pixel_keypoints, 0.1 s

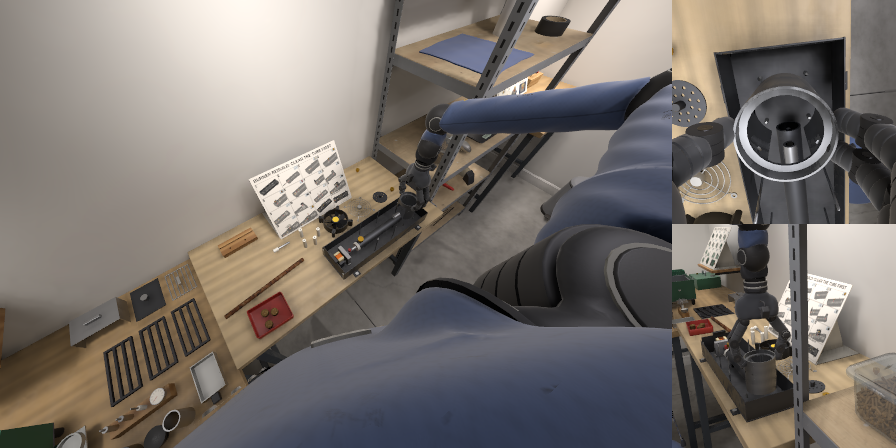R 323 -113 986, 1 58 82, 46 72 -52, 78, tips 0 -51 177, 15 50 178, -15 50 178. Base. Head -24 55. Camera 1727, 0 -57 -82

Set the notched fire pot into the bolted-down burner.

R579436517565456511577475520t500523496i500481498m500481498 B500500500
